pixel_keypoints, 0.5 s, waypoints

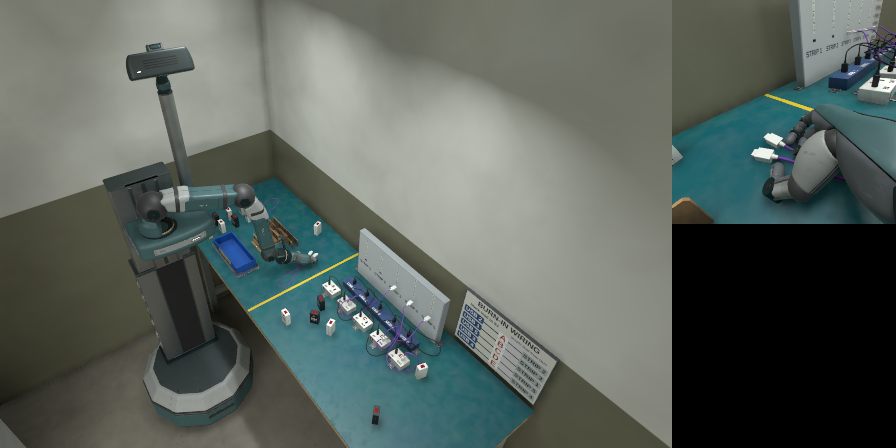R -129 162 2309, 32 4 95, 90 28 -32, 19, tips 17 23 106, 17 70 107, 6 43 74. Base. Camera 1617, 1 -76 -65

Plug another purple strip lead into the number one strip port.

R466545508471543507478546508t500500500i500500500m500500501 B500500500
